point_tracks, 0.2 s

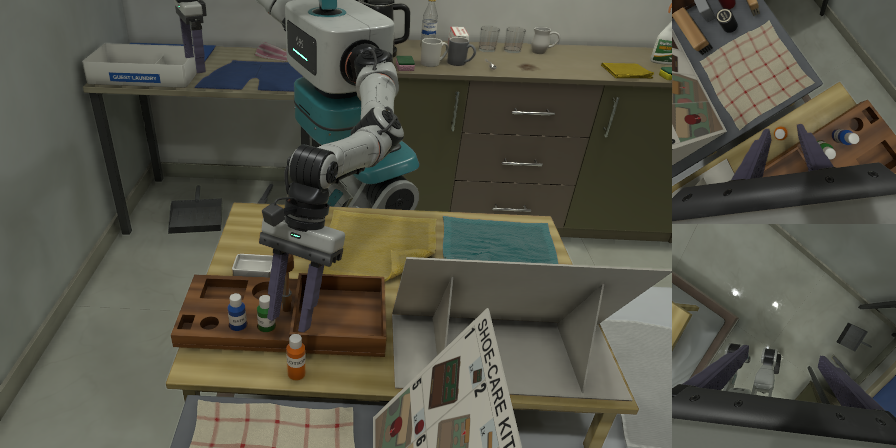R -402 -465 1649, -2 83 56, -42 -52 75, 128. L -78 156 968, -17 94 29, -89 -27 37, 49. Base. Camera 809, 2 -83 -56
0: (188.5, 16.2, 1.582)
1: (200.2, 67.7, 1.594)
2: (187.8, 51.9, 1.705)
10: (299.1, 249.6, 0.933)
11: (271.1, 309.6, 0.981)
12: (306.4, 323.1, 0.956)
base: (0.000, 0.000, 0.000)

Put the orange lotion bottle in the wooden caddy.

0: (188.4, 16.3, 1.582)
1: (200.1, 67.8, 1.594)
2: (187.7, 51.9, 1.705)
10: (304.0, 258.8, 0.938)
11: (275.4, 319.3, 0.982)
12: (311.7, 331.9, 0.959)
